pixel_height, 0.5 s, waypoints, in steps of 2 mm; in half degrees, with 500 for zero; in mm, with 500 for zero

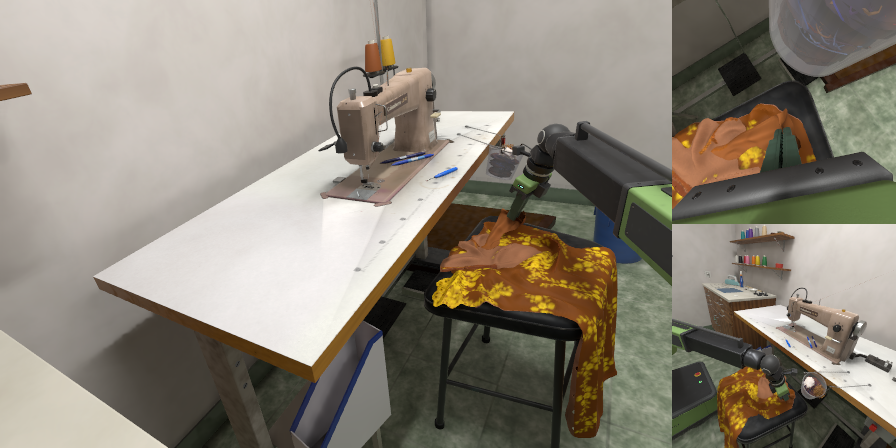R 440 593 1048, -22 93 28, 79 0 61, 2. Camera 1175, -6 47 88, 99 14 0

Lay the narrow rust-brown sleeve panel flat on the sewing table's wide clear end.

R516174353501500501499
